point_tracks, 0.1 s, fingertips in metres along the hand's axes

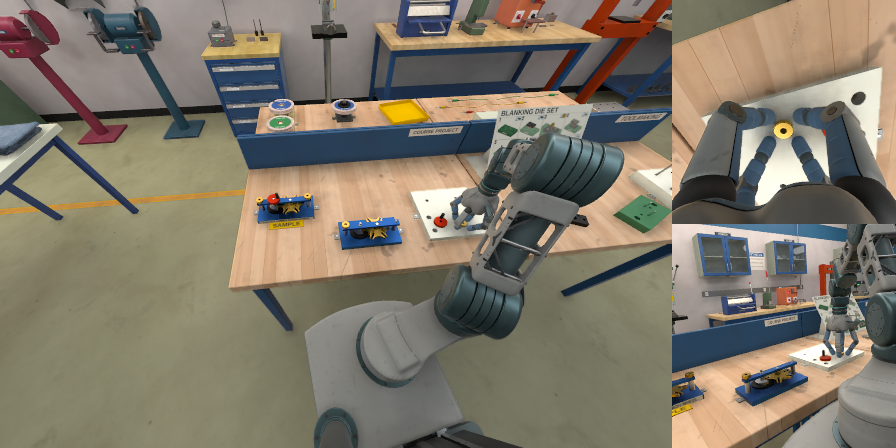R 461 -8 811, 0 60 80, -58 -65 48, 38, tips 0 -29 157, 29 0 158, 0 29 157, -29 0 158. Base. Camera 683, 0 -60 -80
0: (479.6, 198.1, 0.715)
1: (469.5, 226.2, 0.797)
2: (455.6, 215.7, 0.825)
3 thumb: (0.000, -0.029, 0.157)
4 index: (0.029, 0.000, 0.158)
5 middle: (0.000, 0.029, 0.157)
6 ring: (-0.029, 0.000, 0.158)
base: (0.000, 0.000, 0.000)

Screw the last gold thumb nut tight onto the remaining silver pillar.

0: (479.5, 198.2, 0.716)
1: (469.2, 226.1, 0.798)
2: (455.7, 215.9, 0.826)
3 thumb: (0.000, -0.027, 0.157)
4 index: (0.027, 0.000, 0.157)
5 middle: (0.000, 0.026, 0.157)
6 ring: (-0.027, 0.000, 0.158)
